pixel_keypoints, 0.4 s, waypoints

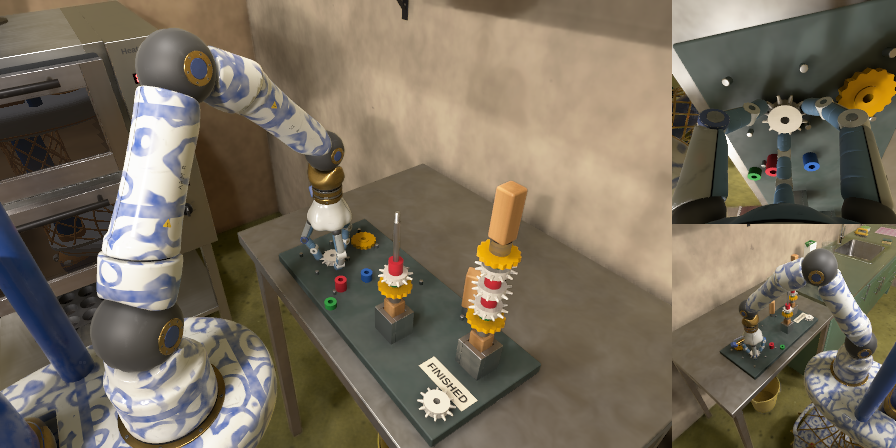R -8 67 977, 5 81 58, 99 4 -15, 46, tips 0 -29 147, 28 16 147, -27 16 147. Base. Camera 661, -5 -81 -58

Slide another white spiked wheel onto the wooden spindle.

R492474498486542497505543500t500511495i484490493m516490493 B500500500
